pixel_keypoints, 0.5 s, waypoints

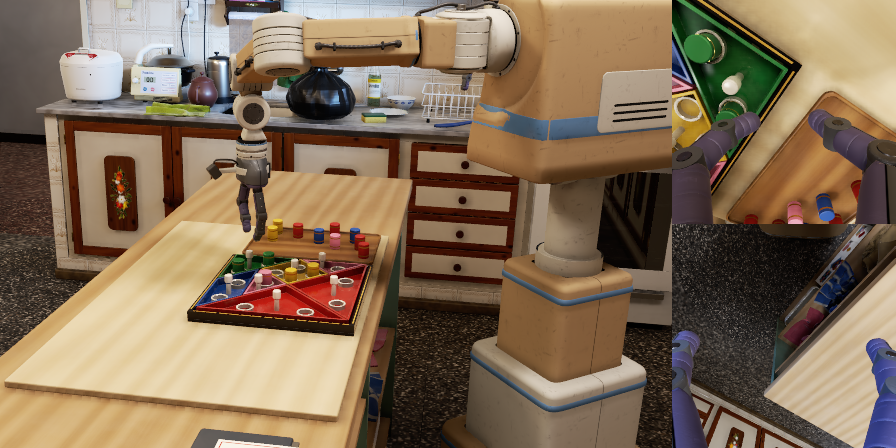R 357 -325 1856, -2 95 31, -89 12 -44, 126, tips 0 -74 146, 0 74 147. L -165 11 1584, -3 95 31, -45 -29 84, 37, tips 0 27 146, 0 -26 147. Base. Camera 1430, 3 -95 -31

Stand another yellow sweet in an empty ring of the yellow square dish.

R657209500678286500627290500 L436400579433476579440489577t500500500i500500500 B500500500
